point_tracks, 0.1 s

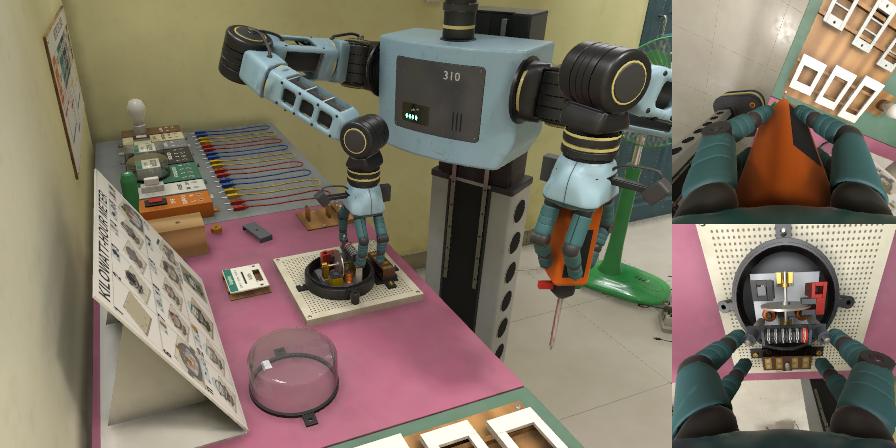R 49 44 1090, 0 90 45, -33 -42 85, 83, tips 18 -47 131, 19 53 131, -19 44 131, -19 -46 131. L 284 42 697, 1 90 44, -72 32 -62, 19, tips 19 17 130, 19 -18 130, -19 -17 130, -19 17 130. Base. Camera 612, -1 -89 -45
0: (362.2, 188.3, 1.037)
1: (370.8, 258.9, 1.046)
2: (351.1, 234.2, 1.134)
3: (0.018, -0.047, 0.131)
4: (0.019, 0.053, 0.131)
5: (-0.019, 0.044, 0.131)
6: (-0.019, -0.046, 0.131)
10: (584.9, 165.3, 0.644)
11: (559.2, 263.2, 0.685)
12: (574.2, 251.9, 0.709)
13: (0.019, 0.017, 0.130)
14: (0.019, -0.018, 0.130)
15: (-0.019, -0.017, 0.130)
16: (-0.019, 0.017, 0.130)
base: (0.000, 0.000, 0.000)

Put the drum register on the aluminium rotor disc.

0: (362.3, 188.5, 1.037)
1: (371.4, 259.7, 1.045)
2: (350.8, 233.9, 1.136)
3: (0.019, -0.050, 0.131)
4: (0.019, 0.056, 0.130)
5: (-0.019, 0.047, 0.131)
6: (-0.019, -0.049, 0.131)
10: (585.2, 164.5, 0.643)
11: (562.3, 260.3, 0.689)
12: (571.8, 253.2, 0.704)
13: (0.017, -0.010, 0.116)
14: (0.021, 0.025, 0.098)
15: (-0.017, 0.026, 0.099)
16: (-0.017, -0.026, 0.099)
